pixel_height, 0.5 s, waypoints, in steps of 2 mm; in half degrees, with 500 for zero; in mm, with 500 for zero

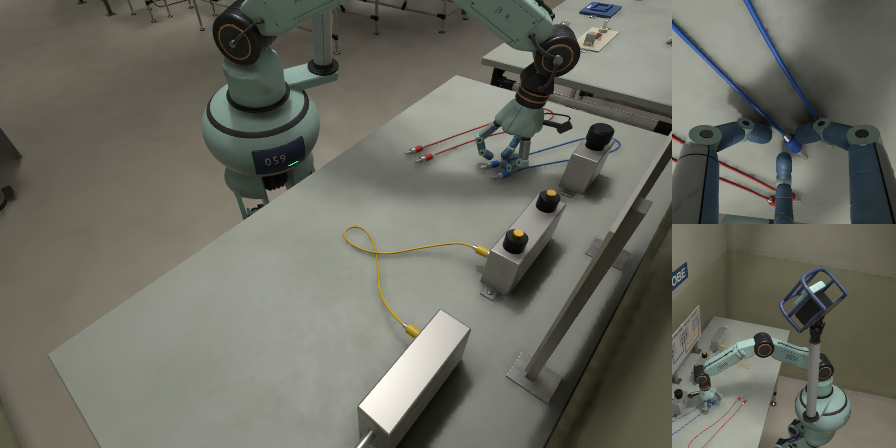R 335 560 740, -18 98 2, -70 -11 -71, 29, tips 0 -23 132, 19 11 133, -20 11 133. Camera 1430, -5 71 71, 100 6 0

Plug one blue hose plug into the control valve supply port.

R497164429500500500501t500500500i501501499m500500500
